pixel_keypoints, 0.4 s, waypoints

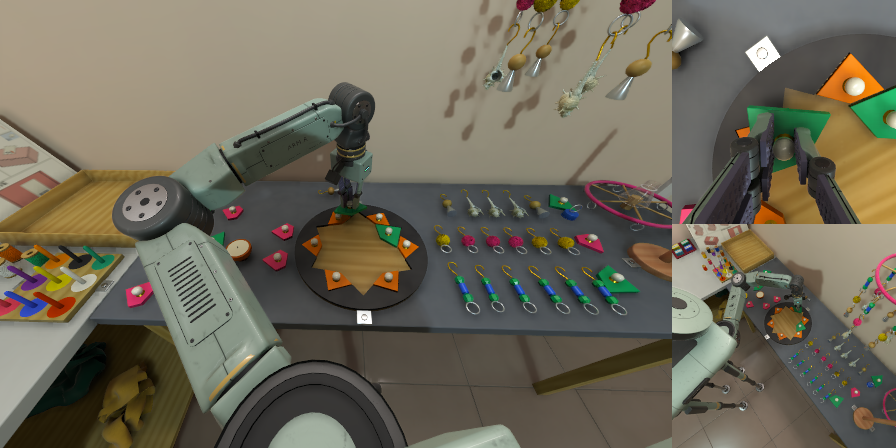R 42 -64 611, 5 65 76, 81 42 -41, 17. Base. Head -13 45. Camera 462, 0 -71 -70

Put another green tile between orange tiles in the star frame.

R524425524521476514526480523 B500500500
